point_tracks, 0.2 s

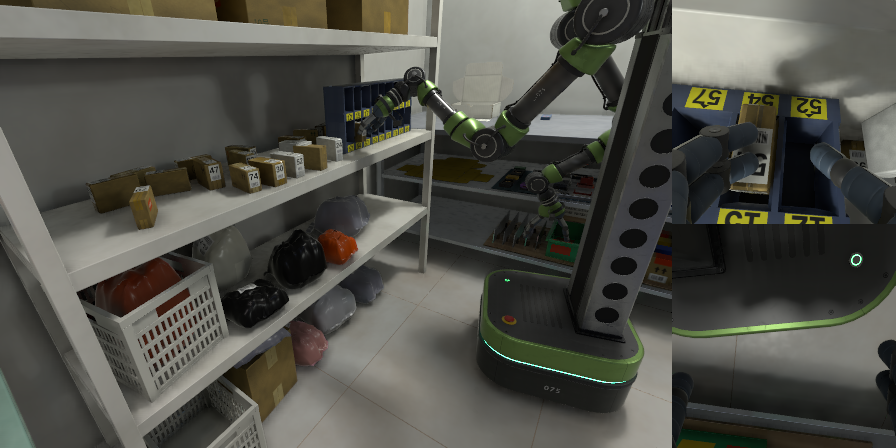R 863 49 1388, 6 91 41, -92 -12 38, 126, tips 0 -75 146, 12 74 147, -12 74 147. L 109 -353 1262, -52 48 71, -62 36 -70, 36, tips 0 28 145, 12 -27 146, -12 -25 146. Base. Camera 1114, -6 -91 -41
0: (550.8, 207.9, 1.338)
1: (565.7, 237.3, 1.360)
2: (524.7, 232.7, 1.416)
3: (0.000, -0.075, 0.146)
4: (0.012, 0.074, 0.147)
5: (-0.012, 0.074, 0.147)
10: (384.3, 105.4, 1.177)
11: (360.0, 129.9, 1.242)
12: (368.4, 127.4, 1.282)
13: (0.000, 0.028, 0.145)
14: (0.012, -0.027, 0.146)
15: (-0.012, -0.025, 0.146)
base: (0.000, 0.000, 0.000)

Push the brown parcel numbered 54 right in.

0: (550.8, 207.9, 1.338)
1: (565.7, 237.3, 1.360)
2: (524.7, 232.7, 1.415)
10: (384.1, 105.4, 1.178)
11: (359.7, 129.8, 1.243)
12: (368.3, 127.3, 1.283)
13: (0.000, 0.027, 0.145)
15: (-0.012, -0.027, 0.147)
